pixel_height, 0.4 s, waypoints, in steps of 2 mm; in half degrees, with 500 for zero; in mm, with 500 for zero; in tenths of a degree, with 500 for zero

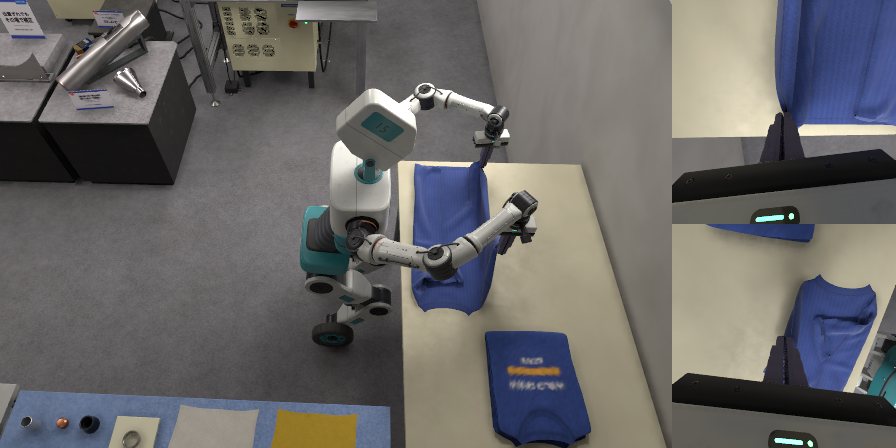R 529 1438 872, 0 100 0, -100 0 7, 3. L 576 1563 1370, 0 100 0, -100 0 -8, 3. Base. Camera 2446, -2 83 56, 100 2 0

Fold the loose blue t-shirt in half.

R486252490500518500502 L478163437501530500502 B500500500
